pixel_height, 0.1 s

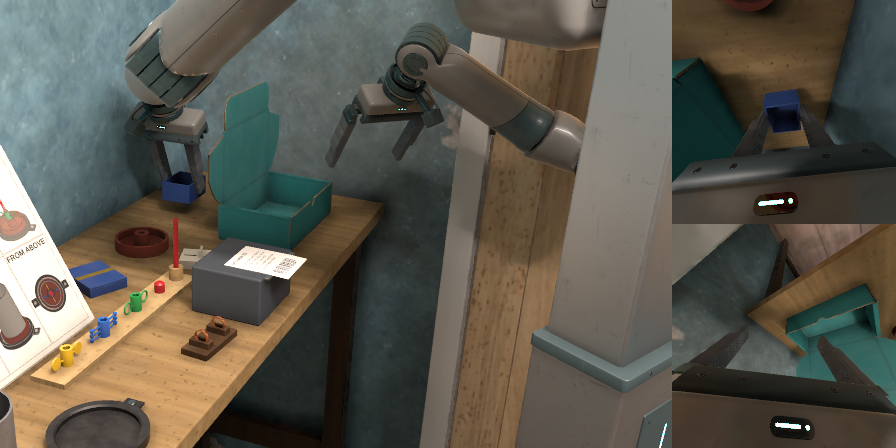R 81 425 1392, -26 83 50, -89 0 -46, 128. L -256 517 1440, 11 91 39, -96 0 28, 55. Base. Camera 575, 2 37 93, 100 -6 0

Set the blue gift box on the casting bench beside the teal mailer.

R365154150500500500500 L169175091500501500498 B500500500
